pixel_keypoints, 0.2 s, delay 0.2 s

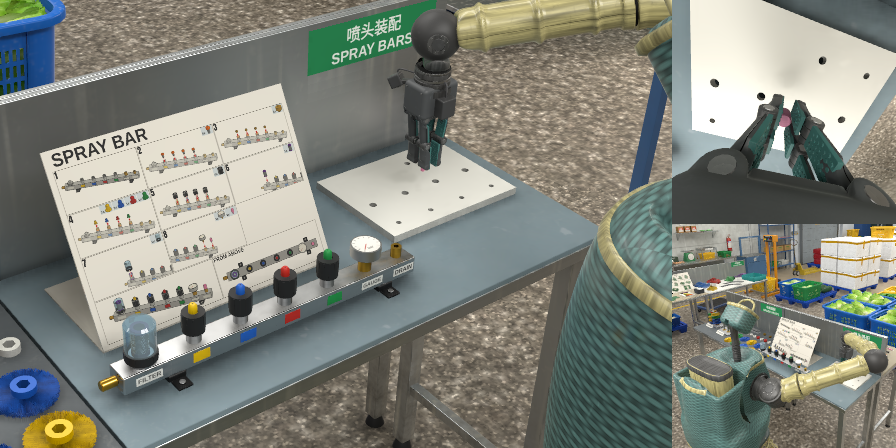R 159 -126 2014, -5 84 55, 78 -31 54, 13. Base. Camera 1050, 4 -84 -54

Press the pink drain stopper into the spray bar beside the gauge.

R582333455570429457581423455 B500500500
